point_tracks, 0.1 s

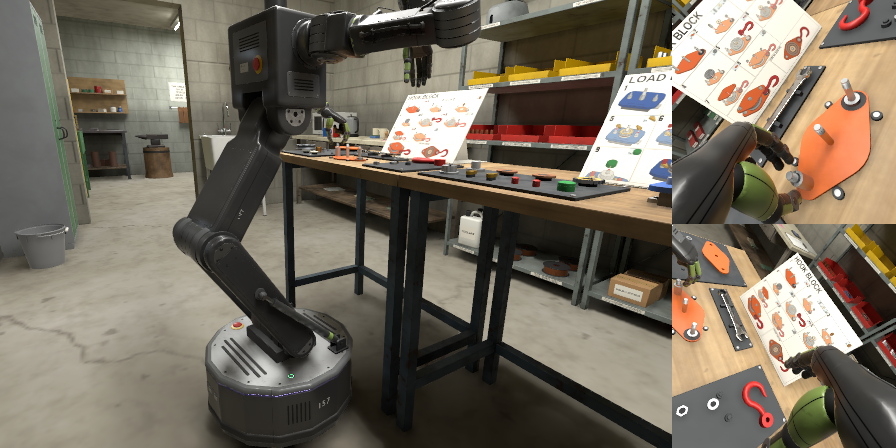R 232 -440 1130, 0 96 26, 40 -24 88, 96, tips 15 -12 123, 21 106 124, 4 106 125, -13 107 122, -28 104 102. L 5 -345 1528, 1 96 27, -100 2 -4, 30, tips 15 -24 125, 24 -69 126, 7 -70 125, -10 -40 65, -22 -40 58. Base. Camera 996, 1 -96 -26
0: (412.5, 37.3, 1.099)
1: (405.9, 78.0, 1.079)
2: (414.2, 82.0, 1.182)
3: (0.015, -0.012, 0.123)
4: (0.021, 0.106, 0.124)
5: (0.004, 0.106, 0.125)
6: (-0.013, 0.107, 0.122)
7: (-0.028, 0.104, 0.102)
10: (335.9, 110.0, 1.495)
11: (330.2, 140.3, 1.527)
12: (342.3, 140.1, 1.528)
13: (0.015, -0.024, 0.125)
14: (0.024, -0.069, 0.126)
15: (0.007, -0.070, 0.125)
16: (-0.010, -0.040, 0.065)
17: (-0.022, -0.040, 0.058)
base: (0.000, 0.000, 0.000)

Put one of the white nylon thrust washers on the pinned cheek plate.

0: (412.5, 37.3, 1.099)
1: (405.9, 78.0, 1.079)
2: (414.2, 81.9, 1.181)
10: (330.5, 101.1, 1.505)
11: (322.4, 131.3, 1.534)
12: (338.7, 131.3, 1.538)
13: (0.015, -0.012, 0.125)
14: (0.023, -0.081, 0.126)
15: (0.006, -0.082, 0.125)
16: (-0.010, -0.040, 0.066)
17: (-0.022, -0.040, 0.059)
